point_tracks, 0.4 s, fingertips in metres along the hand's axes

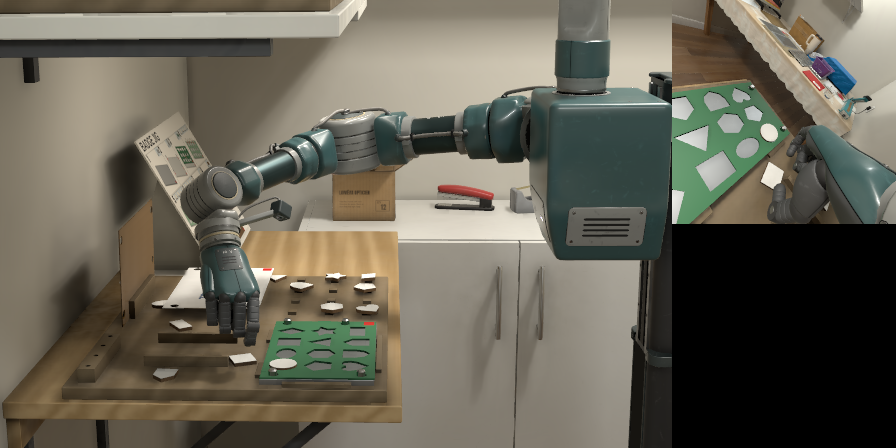R -133 169 1593, 1 97 22, 32 21 -92, 26, tips 16 18 107, 16 75 108, 7 44 74, -10 40 66, -21 39 59. Base. Camera 571, -1 -97 -23
0: (239.2, 260.2, 1.566)
1: (237.7, 337.0, 1.614)
2: (245.7, 346.8, 1.572)
3 thumb: (0.016, 0.018, 0.107)
4 index: (0.016, 0.075, 0.108)
5 middle: (0.007, 0.044, 0.074)
6 ring: (-0.010, 0.040, 0.066)
7 little: (-0.021, 0.039, 0.059)
base: (0.000, 0.000, 0.000)

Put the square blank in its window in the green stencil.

0: (238.6, 264.5, 1.569)
1: (236.8, 340.9, 1.617)
2: (245.3, 350.8, 1.576)
3 thumb: (0.017, 0.018, 0.107)
7 little: (-0.021, 0.039, 0.058)
